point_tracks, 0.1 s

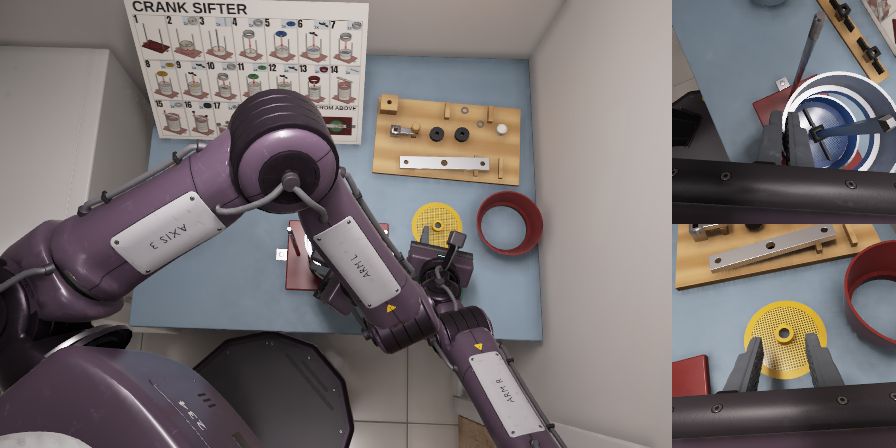R 196 23 1082, 15 -50 85, 98 21 -5, 40. L -26 69 950, -48 -10 87, 53 -82 20, 4. Base. Camera 1109, 0 -24 -97
0: (438.0, 271.1, 0.980)
1: (422.4, 231.6, 1.084)
2: (453.2, 238.1, 1.081)
10: (356.5, 277.3, 0.846)
11: (323.4, 258.5, 0.953)
12: (315.9, 270.3, 0.948)
base: (0.000, 0.000, 0.000)

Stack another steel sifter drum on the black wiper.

0: (438.2, 270.9, 0.981)
1: (422.6, 231.5, 1.084)
2: (453.4, 238.0, 1.081)
10: (356.4, 277.8, 0.856)
11: (323.2, 259.9, 0.962)
12: (316.8, 269.9, 0.958)
